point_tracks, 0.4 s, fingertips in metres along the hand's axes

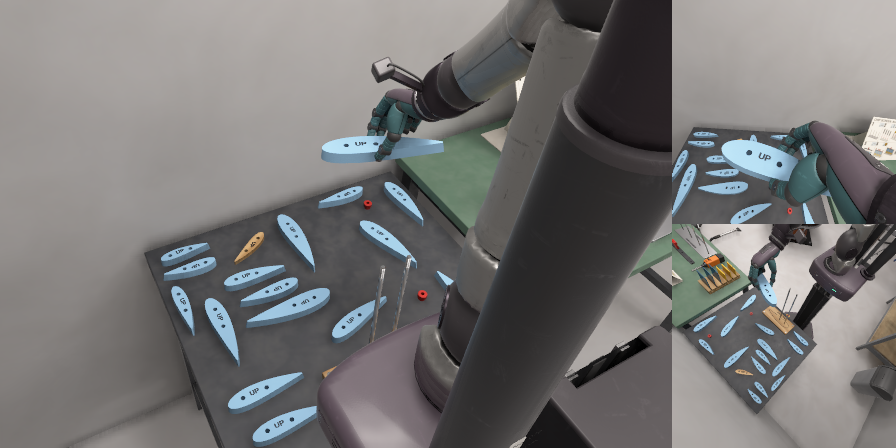R 72 -134 942, -38 67 64, -7 -71 70, 37, tips 15 21 124, 23 73 125, 6 73 125, -10 42 56, -22 42 51. Base. Camera 1041, 4 -71 -71
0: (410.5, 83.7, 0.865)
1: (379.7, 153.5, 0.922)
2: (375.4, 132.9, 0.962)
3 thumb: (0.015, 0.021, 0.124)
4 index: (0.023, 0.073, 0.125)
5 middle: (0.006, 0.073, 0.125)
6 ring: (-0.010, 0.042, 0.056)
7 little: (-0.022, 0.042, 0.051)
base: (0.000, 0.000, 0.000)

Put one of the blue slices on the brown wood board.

0: (438.7, 144.6, 0.840)
1: (410.7, 214.2, 0.894)
2: (398.3, 197.3, 0.921)
3 thumb: (0.017, 0.043, 0.118)
4 index: (0.023, 0.059, 0.122)
5 middle: (0.005, 0.061, 0.121)
6 ring: (-0.010, 0.043, 0.056)
7 little: (-0.021, 0.041, 0.051)
